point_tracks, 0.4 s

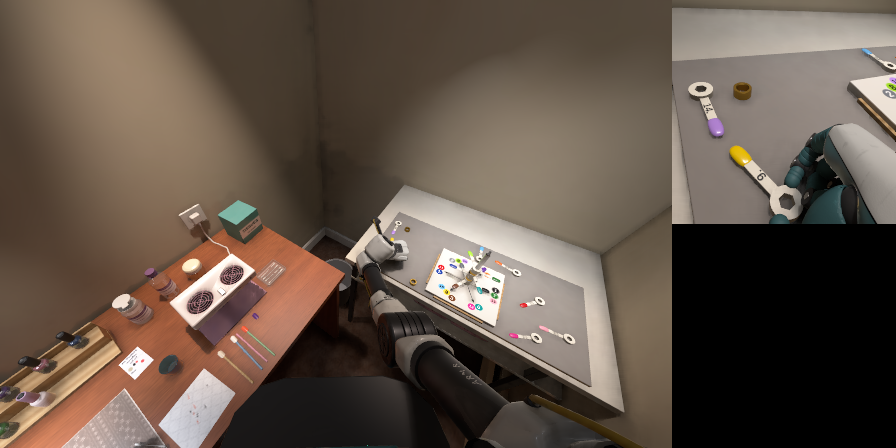R 221 111 910, -9 33 94, 98 -16 15, 13, tips 17 27 106, 17 66 108, 7 44 69, -10 41 62, -22 40 56. Base. Camera 1516, 0 -70 -72
0: (400.1, 242.9, 0.797)
1: (385.6, 251.1, 0.907)
2: (393.3, 249.6, 0.912)
3: (0.017, 0.027, 0.106)
4: (0.017, 0.066, 0.108)
5: (0.007, 0.044, 0.069)
6: (-0.010, 0.041, 0.062)
7: (-0.022, 0.040, 0.056)
base: (0.000, 0.000, 0.000)

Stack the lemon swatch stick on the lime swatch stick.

0: (403.2, 237.4, 0.774)
1: (387.7, 246.8, 0.883)
2: (394.8, 245.2, 0.889)
3: (0.017, 0.028, 0.105)
4: (0.017, 0.062, 0.107)
5: (0.007, 0.044, 0.070)
6: (-0.010, 0.041, 0.061)
7: (-0.021, 0.040, 0.055)
